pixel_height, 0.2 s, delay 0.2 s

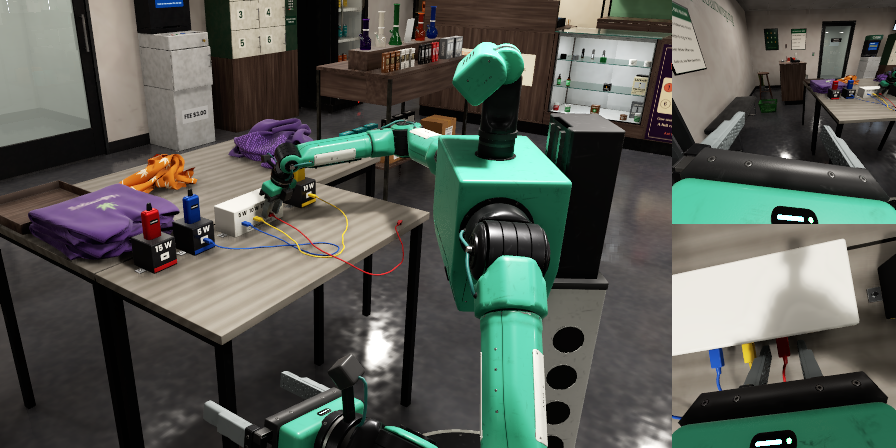R -201 721 1796, -30 92 25, 61 -1 79, 38. L -93 470 586, -77 7 64, 64 21 74, 110. Base. Camera 772, 0 39 92, 100 -1 0

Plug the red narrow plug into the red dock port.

R275201088500510500500 L253396302 B500500500
